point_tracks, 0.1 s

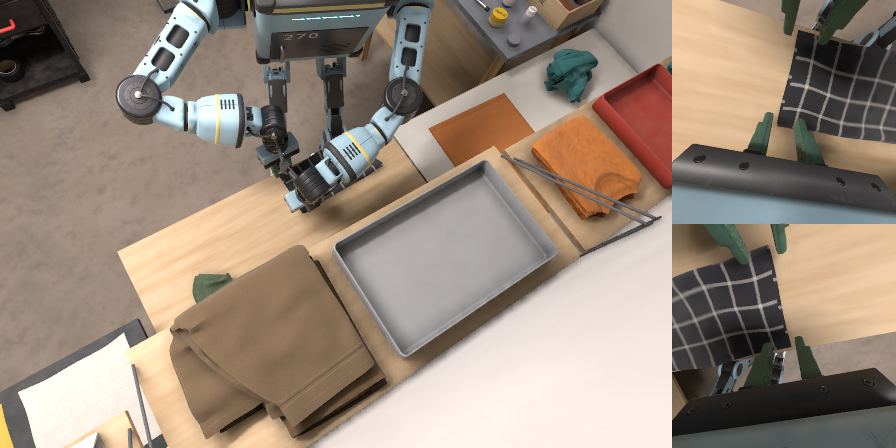R -160 -159 1309, 2 46 89, -85 48 -24, 31. L -98 -64 1277, -19 15 97, 84 -48 24, 31. Base. Camera 1988, 10 -35 -93
0: (275.8, 144.1, 1.202)
1: (288.6, 165.5, 1.315)
2: (273.7, 173.2, 1.303)
10: (306.6, 191.8, 1.160)
11: (308.6, 196.9, 1.283)
12: (293.6, 205.1, 1.271)
base: (0.000, 0.000, 0.000)

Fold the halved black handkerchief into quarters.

0: (276.1, 145.2, 1.209)
1: (288.9, 166.4, 1.321)
2: (274.1, 174.1, 1.309)
10: (306.8, 192.8, 1.167)
11: (308.8, 197.8, 1.290)
12: (293.8, 205.8, 1.277)
